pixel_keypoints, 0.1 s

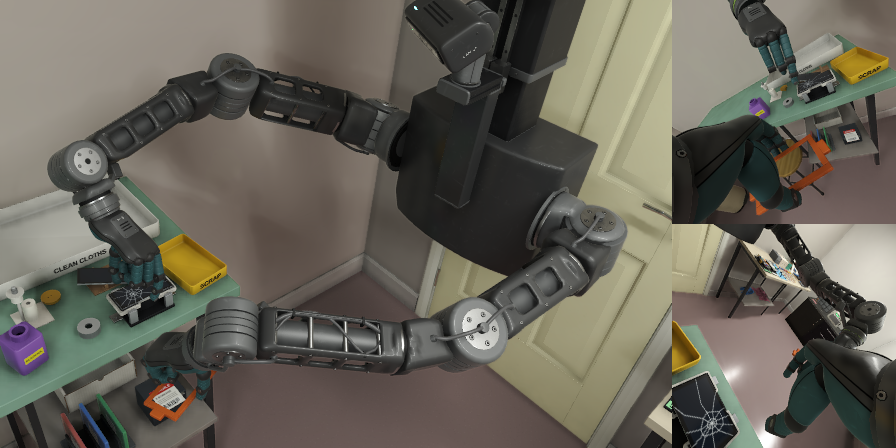R -343 105 1075, -17 86 49, 90 34 -28, 41, tips 15 8 124, 16 85 126, 6 44 74, -10 40 66. L -244 251 990, -9 78 62, 90 33 -29, 54, tips 15 -11 124, 24 -79 125, 6 -80 125, -10 -43 56. Base. Camera 907, 9 -78 -62

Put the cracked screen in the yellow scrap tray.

R301499501287580500314599501t500500499i500500500m500500499r500500500 L340658501361745503330723498t502472495i499512498m499513497r500500500 B500500499
